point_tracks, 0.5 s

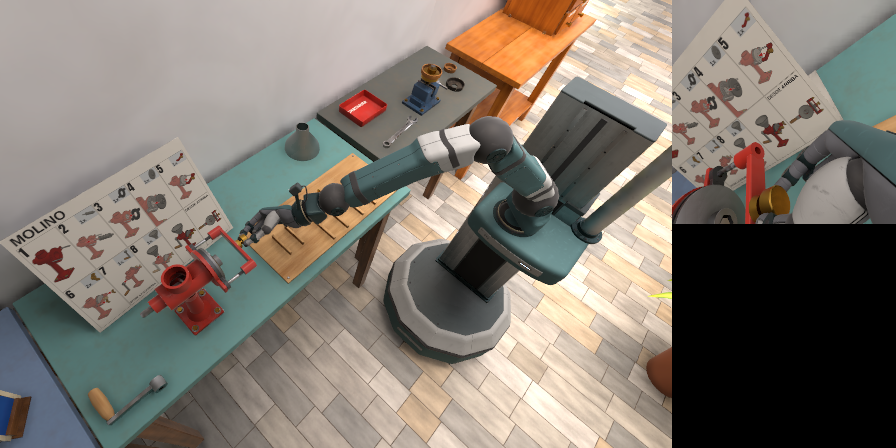R -218 36 892, -70 66 -27, -56 -29 78, 12, tips 15 28 124, 16 65 125, 7 45 63. Base. Camera 944, 9 -55 -83
0: (281.4, 205.8, 0.924)
1: (247.0, 240.2, 0.879)
2: (242.2, 236.0, 0.904)
3: (0.015, 0.028, 0.124)
4: (0.016, 0.065, 0.125)
5: (0.007, 0.045, 0.063)
base: (0.000, 0.000, 0.000)

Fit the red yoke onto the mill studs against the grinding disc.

0: (275.4, 210.7, 0.918)
1: (239.5, 244.5, 0.875)
2: (236.4, 241.8, 0.891)
3: (0.019, 0.047, 0.118)
4: (0.018, 0.047, 0.119)
5: (0.007, 0.044, 0.063)
